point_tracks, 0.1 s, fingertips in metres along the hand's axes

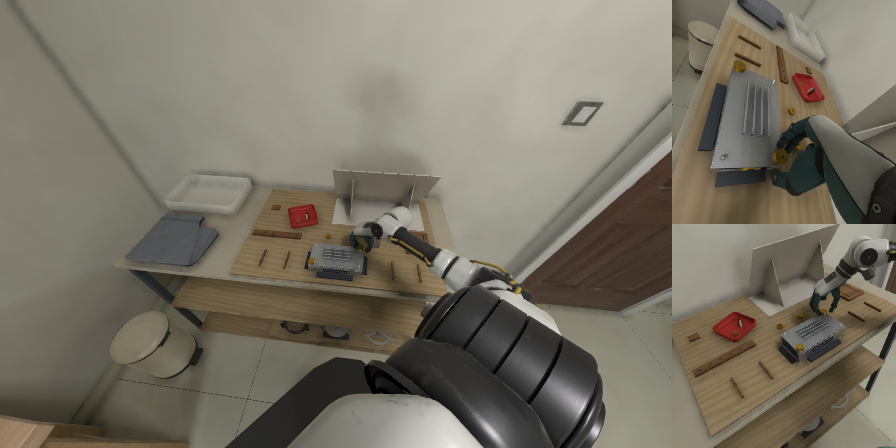R 99 90 866, 2 70 72, -82 -40 42, 31, tips 15 24 124, 24 70 125, 6 70 125, -10 40 66, -22 39 59. Base. Head -39 45. Camera 760, 0 -70 -71
0: (362.7, 224.7, 0.780)
1: (366.3, 249.2, 0.855)
2: (355.0, 243.3, 0.876)
3 thumb: (0.015, 0.024, 0.124)
4 index: (0.024, 0.070, 0.125)
5 middle: (0.006, 0.070, 0.125)
6 ring: (-0.010, 0.040, 0.066)
7 little: (-0.022, 0.039, 0.059)
base: (0.000, 0.000, 0.000)
head: (-0.681, 0.792)

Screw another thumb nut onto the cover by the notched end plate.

0: (362.6, 224.2, 0.780)
1: (366.8, 247.2, 0.861)
2: (353.7, 244.6, 0.870)
7 little: (-0.021, 0.039, 0.059)
